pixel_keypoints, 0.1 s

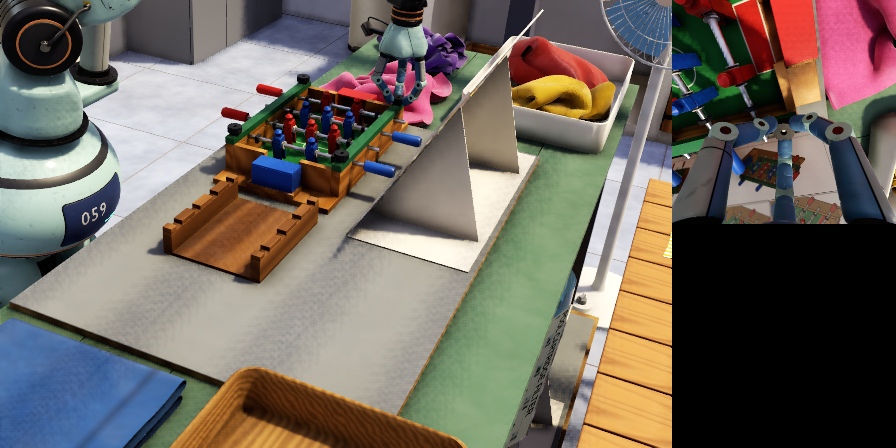R 123 -253 1631, -6 85 52, 93 -13 33, 18, tips 0 -17 145, 15 7 145, -15 10 146. Base. Camera 726, 6 -85 -52

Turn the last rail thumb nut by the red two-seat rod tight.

R567221499555306504566309495t500517491i474490484m523481483 B500500500
